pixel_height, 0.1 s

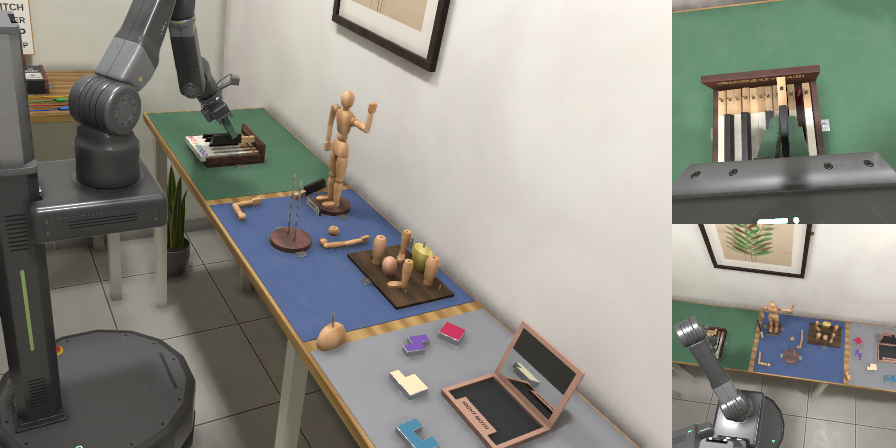R -222 716 1787, 47 85 25, 47 0 -88, 10. Base. Camera 799, 6 48 87, 99 -13 0

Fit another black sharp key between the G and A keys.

R232133078500500500491 B500500500
